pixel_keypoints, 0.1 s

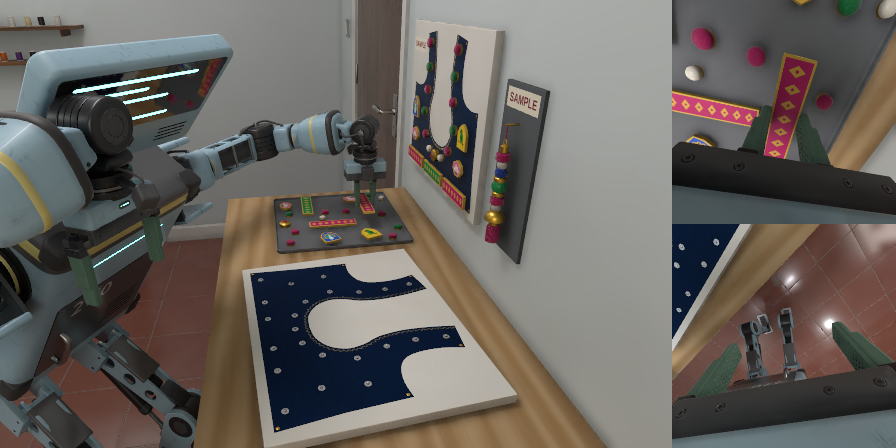R -291 68 661, 1 90 43, -36 41 -84, 110. L 83 -65 1364, 2 91 42, 99 -8 13, 31. Base. Camera 590, -1 -90 -43

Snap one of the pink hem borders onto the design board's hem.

R272452500 L525403464528465463521466466 B500500500
